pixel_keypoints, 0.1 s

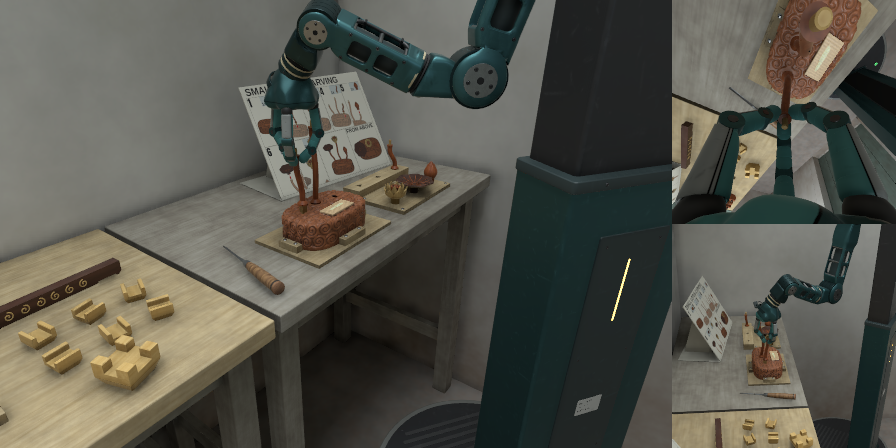R -78 -127 883, 1 91 42, 78 26 -57, 10, tips 0 -13 152, 13 8 152, -10 6 152. Base. Camera 443, -1 -91 -42

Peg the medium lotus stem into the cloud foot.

R455309505454404501463406508t500504498i494495497m504498498 B500500500
